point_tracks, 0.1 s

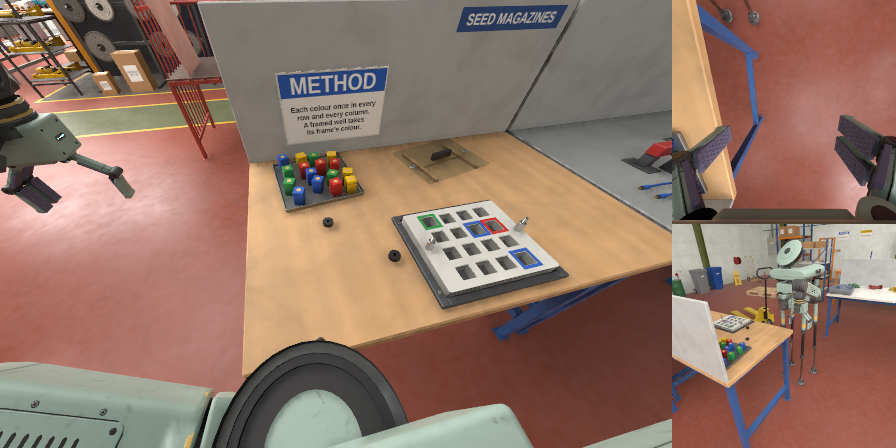R -461 -45 424, 0 68 74, -98 15 -14, 120. Base. Camera 497, 0 -68 -74
0: (27.2, 138.8, 0.335)
1: (132.3, 194.3, 0.434)
2: (48.5, 204.5, 0.414)
base: (0.000, 0.000, 0.000)

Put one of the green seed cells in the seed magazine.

0: (26.7, 138.9, 0.335)
1: (132.1, 194.3, 0.433)
2: (48.2, 204.7, 0.414)
base: (0.006, -0.031, 0.000)
